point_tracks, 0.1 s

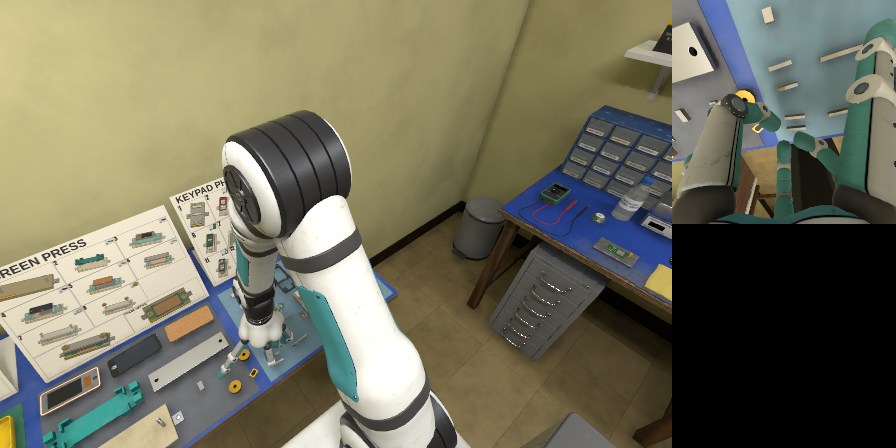R -178 311 835, -5 73 68, 86 38 -34, 23, tips 0 -20 133, 110 -36 132, 12 16 132, -12 16 133, -113 -37 129. Base. Camera 849, 0 -73 -69
0: (260.0, 320.5, 0.754)
1: (258.1, 341.4, 0.843)
2: (271.5, 350.0, 0.828)
3: (0.000, -0.020, 0.133)
4: (0.110, -0.036, 0.132)
5: (0.012, 0.016, 0.132)
6: (-0.012, 0.016, 0.133)
7: (-0.113, -0.037, 0.129)
base: (0.000, 0.000, 0.000)

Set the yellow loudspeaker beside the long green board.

0: (250.3, 335.1, 0.730)
1: (248.2, 356.1, 0.816)
2: (262.7, 364.3, 0.804)
4: (0.114, -0.037, 0.128)
7: (-0.112, -0.037, 0.130)
